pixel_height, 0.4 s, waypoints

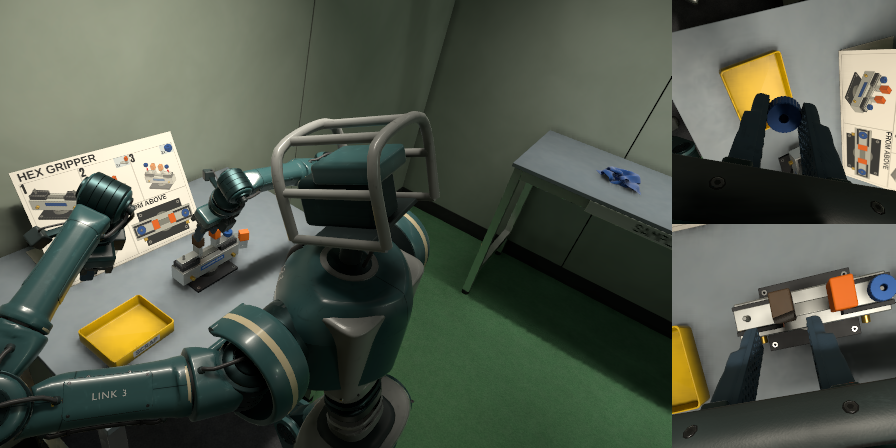R -208 748 939, -36 89 28, 61 0 79, 36. L -350 614 633, -36 91 23, -40 -37 84, 25. Base. Camera 916, 9 58 81, 99 -16 0

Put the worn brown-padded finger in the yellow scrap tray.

R197239125500499500500 L085265302500500500491 B500500500
